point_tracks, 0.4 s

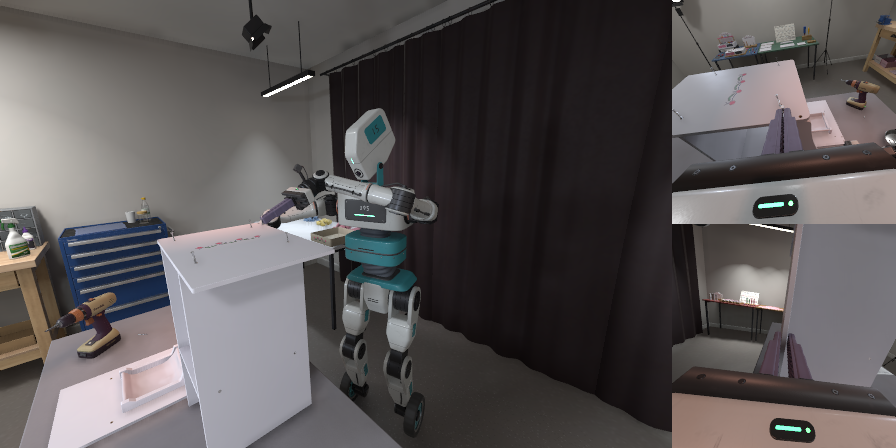R -282 246 1032, 62 14 -77, -78 16 -60, 13. L -230 -17 916, -69 56 -46, -63 -15 76, 2. Base. Camera 703, -3 -98 -22
0: (246.3, 279.9, 1.125)
1: (262.7, 288.3, 1.042)
2: (254.4, 291.0, 1.022)
10: (292.4, 198.8, 0.971)
11: (263.1, 217.4, 0.924)
12: (266.1, 218.3, 0.907)
base: (0.000, 0.000, 0.000)

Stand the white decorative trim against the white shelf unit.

0: (246.3, 279.9, 1.125)
1: (262.7, 288.3, 1.042)
2: (254.3, 291.0, 1.022)
10: (292.3, 198.8, 0.971)
11: (261.9, 217.1, 0.930)
12: (267.1, 218.7, 0.901)
